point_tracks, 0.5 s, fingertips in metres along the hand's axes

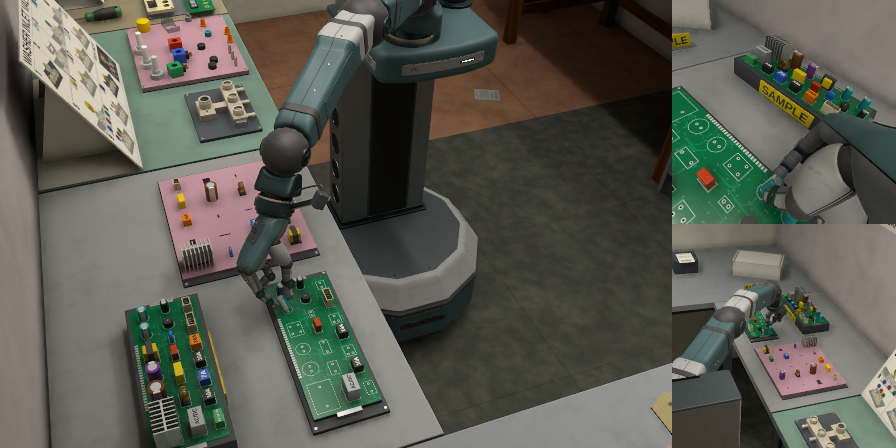R -91 119 1162, 35 83 44, -80 51 -31, 3, tips 16 34 124, 16 59 125, 7 45 63. Base. Camera 909, 0 -74 -67
0: (249.2, 235.7, 1.109)
1: (284.7, 292.2, 1.166)
2: (273.1, 299.7, 1.159)
3 thumb: (0.016, 0.034, 0.124)
4 index: (0.016, 0.059, 0.125)
5 middle: (0.007, 0.045, 0.063)
base: (0.000, 0.000, 0.000)

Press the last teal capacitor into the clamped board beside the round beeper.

0: (251.3, 235.7, 1.116)
1: (284.9, 294.6, 1.167)
2: (274.6, 301.0, 1.161)
3 thumb: (0.017, 0.045, 0.121)
4 index: (0.018, 0.049, 0.122)
